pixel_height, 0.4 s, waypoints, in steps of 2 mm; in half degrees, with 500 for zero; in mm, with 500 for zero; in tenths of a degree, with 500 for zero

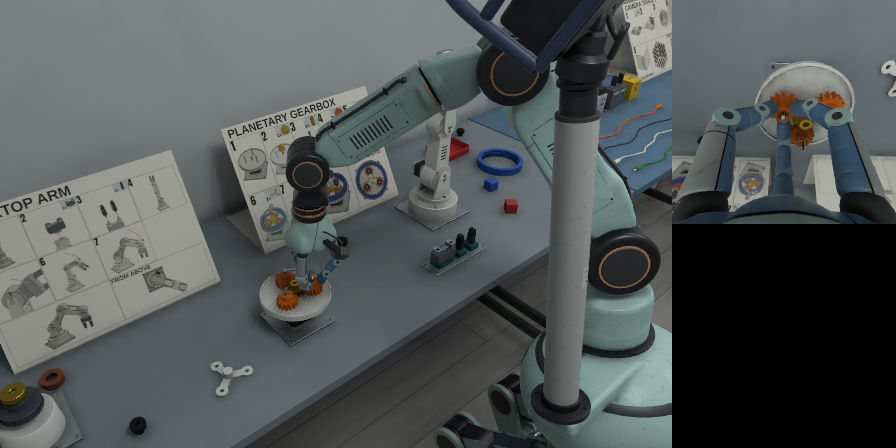R -55 703 813, -1 100 0, -98 -1 -18, 16, tips 0 -17 146, 14 8 146, -14 8 146. Base. Camera 1586, -1 58 82, 100 1 0

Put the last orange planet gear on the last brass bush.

R311279440500500500485t500509496i488493494m512494494 B500500500
